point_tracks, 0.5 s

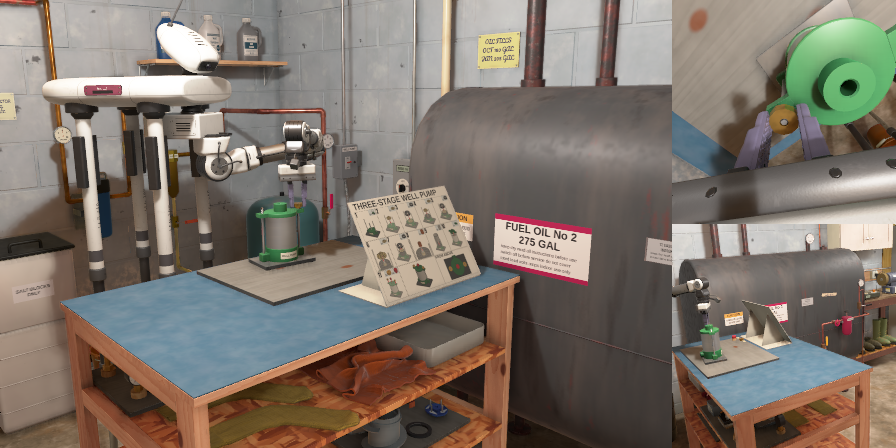R -120 -66 1931, 2 98 21, -97 7 -22, 27. Base. Camera 542, -1 -98 -21
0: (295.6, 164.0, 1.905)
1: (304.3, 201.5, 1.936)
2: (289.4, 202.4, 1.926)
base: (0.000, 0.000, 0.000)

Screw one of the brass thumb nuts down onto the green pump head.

0: (295.6, 164.0, 1.905)
1: (306.0, 200.9, 1.946)
2: (288.0, 203.1, 1.917)
